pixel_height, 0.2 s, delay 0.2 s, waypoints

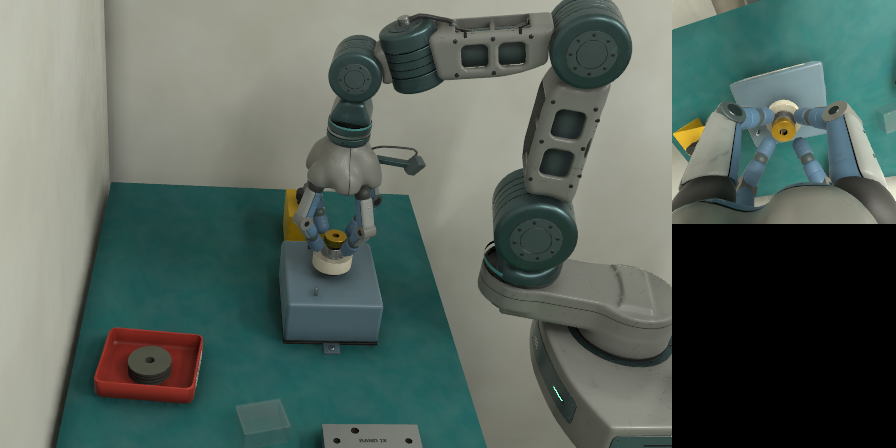R 80 727 1077, 0 100 0, -80 0 -60, 43, tips 0 -31 157, 31 0 157, 0 31 158, -31 0 158. Base. Camera 870, 6 55 83, 99 -11 0

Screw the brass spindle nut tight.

R334233144500398500499t500500500i500500500m500500500r500500500 B501500500
